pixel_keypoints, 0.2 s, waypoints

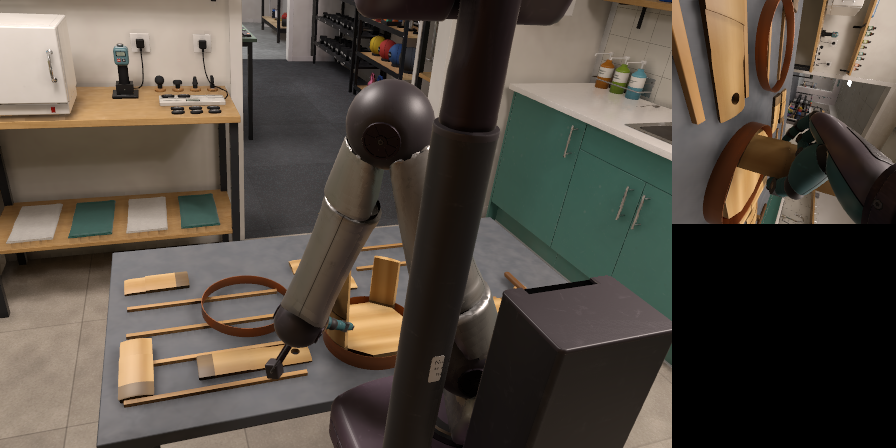R -2 177 1032, 62 31 72, -59 -42 69, 39, tips 14 8 124, 15 78 125, 6 45 63, -10 43 56, -22 42 51. Base. Camera 729, 7 -88 -47

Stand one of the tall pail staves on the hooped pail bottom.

R455615500509651495486620505t501490500i500513500m500499507r500499504l500498505 B500500500
